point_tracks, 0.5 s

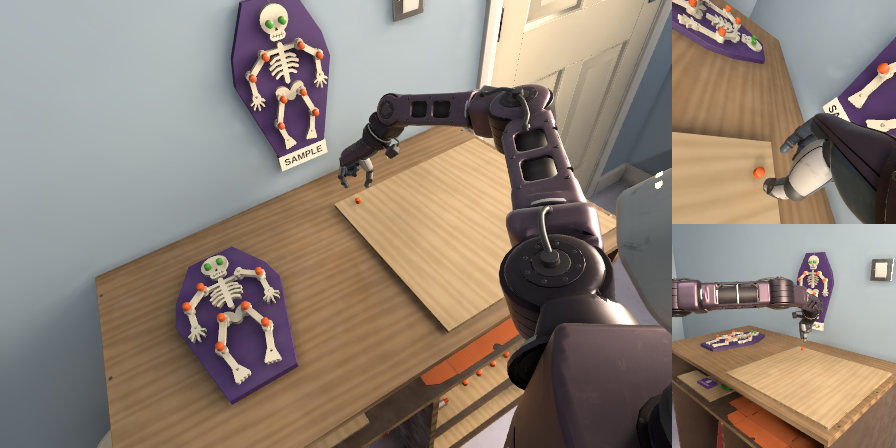R 48 -95 918, 13 71 69, -98 0 18, 22, tips 12 15 105, 13 63 106, 5 37 62, -8 33 56, -17 33 50. Base. Camera 640, -13 -71 -69
0: (350.4, 138.7, 0.835)
1: (364.4, 182.5, 0.914)
2: (346.6, 182.8, 0.922)
3: (0.012, 0.015, 0.105)
4: (0.013, 0.063, 0.106)
5: (0.005, 0.037, 0.062)
6: (-0.008, 0.033, 0.056)
7: (-0.017, 0.033, 0.050)
base: (0.000, 0.000, 0.000)

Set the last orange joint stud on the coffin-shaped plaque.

0: (352.3, 141.8, 0.843)
1: (366.3, 184.7, 0.923)
2: (348.6, 185.1, 0.930)
3: (0.012, 0.015, 0.104)
4: (0.013, 0.063, 0.105)
